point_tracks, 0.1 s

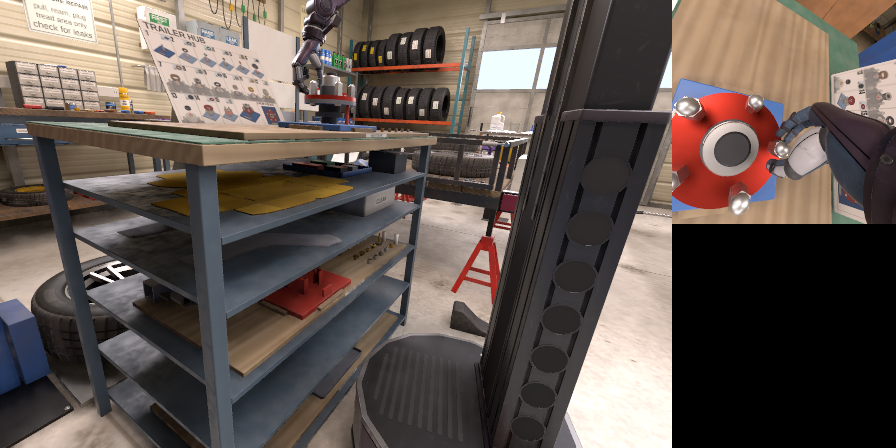R -64 -382 882, 30 84 45, -84 45 -29, 32, tips 13 17 104, 20 61 106, 5 62 105, -8 34 56, -18 33 50. Base. Camera 891, 5 -95 -30
0: (297.0, 39.0, 0.828)
1: (319.9, 83.4, 0.889)
2: (303.9, 89.4, 0.874)
3: (0.013, 0.017, 0.104)
4: (0.020, 0.061, 0.106)
5: (0.005, 0.062, 0.105)
6: (-0.008, 0.034, 0.056)
7: (-0.018, 0.033, 0.050)
base: (0.000, 0.000, 0.000)

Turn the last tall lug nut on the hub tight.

0: (303.4, 37.5, 0.810)
1: (316.0, 84.3, 0.896)
2: (308.2, 88.7, 0.869)
3: (0.013, 0.021, 0.104)
4: (0.020, 0.055, 0.106)
5: (0.005, 0.056, 0.105)
7: (-0.017, 0.033, 0.050)
